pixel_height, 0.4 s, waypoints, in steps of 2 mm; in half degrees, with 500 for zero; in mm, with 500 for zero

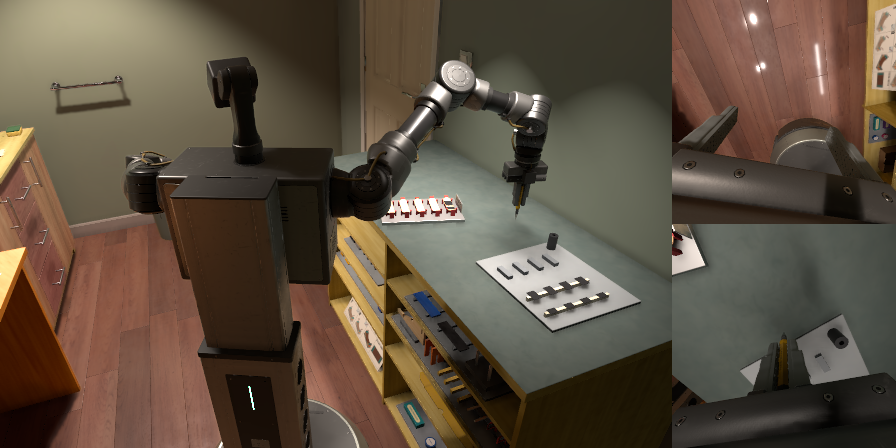R 520 656 1213, 0 100 0, 100 1 2, 10. L -461 916 1473, 0 100 0, 99 0 -11, 110. Camera 1650, -2 51 86, 100 4 0

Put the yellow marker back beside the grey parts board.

R554209494500500500497 L223238367
